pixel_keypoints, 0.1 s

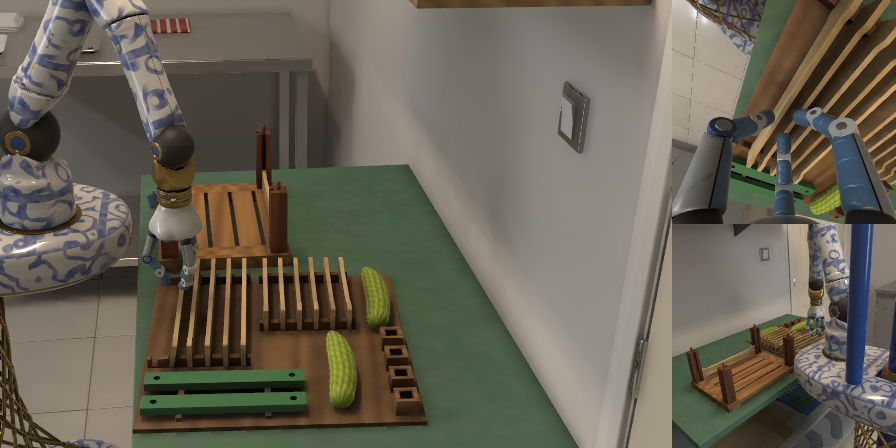R -283 96 1758, -3 90 43, 100 0 8, 25, tips 0 -21 147, 18 10 147, -18 10 146. Base. Camera 956, 2 -90 -43

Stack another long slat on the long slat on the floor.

R341495502328585502357585503t500500499i500500499m499500500 B500500500
